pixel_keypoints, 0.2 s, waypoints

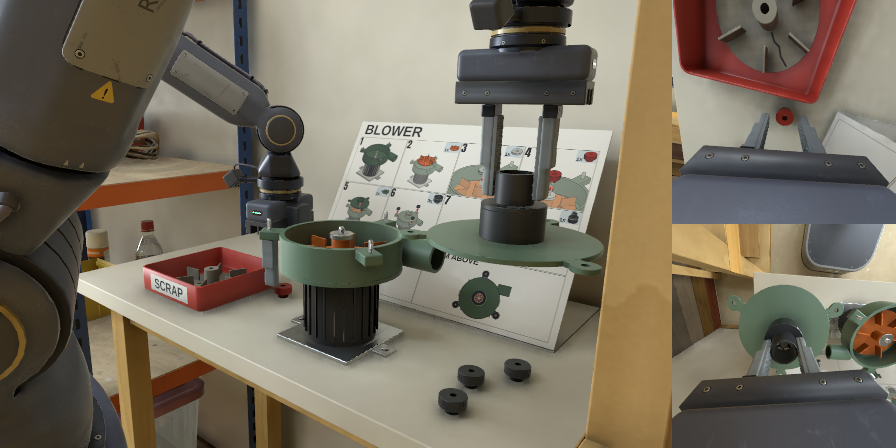R 168 -37 504, -1 97 23, -85 -13 52, 35. L -84 77 843, -1 97 22, 53 -19 83, 41. Base. Camera 304, 0 -97 -23

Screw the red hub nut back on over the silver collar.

R688237500701440505653435495 L444476505
